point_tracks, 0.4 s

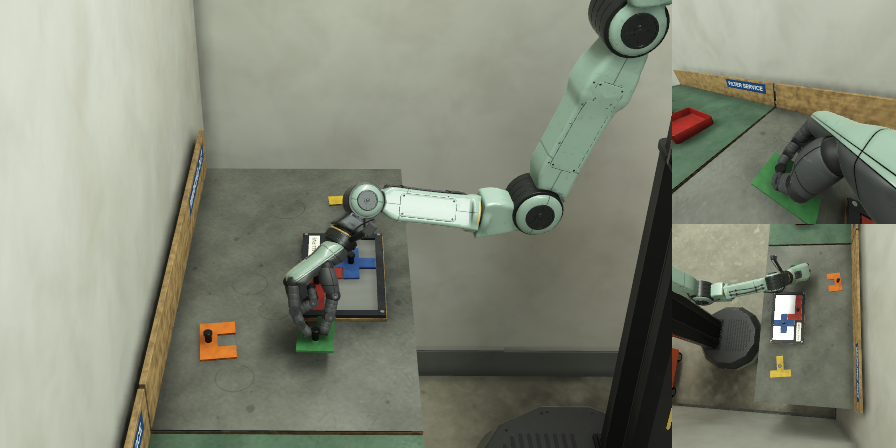R -40 196 1954, 11 99 -2, -98 11 -16, 4, tips 20 40 148, 21 73 149, 8 54 75, -13 51 67. Camera 1344, 0 -82 -57
0: (307.1, 263.4, 1.957)
1: (320.3, 325.6, 1.956)
2: (307.8, 327.2, 1.952)
3: (0.020, 0.040, 0.148)
4: (0.021, 0.073, 0.149)
5: (0.008, 0.054, 0.075)
6: (-0.013, 0.051, 0.067)

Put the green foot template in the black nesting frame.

0: (320.3, 246.8, 1.966)
1: (324.4, 310.0, 1.961)
2: (313.9, 309.8, 1.962)
3: (0.021, 0.047, 0.146)
4: (0.022, 0.066, 0.147)
5: (0.008, 0.053, 0.076)
6: (-0.013, 0.051, 0.068)
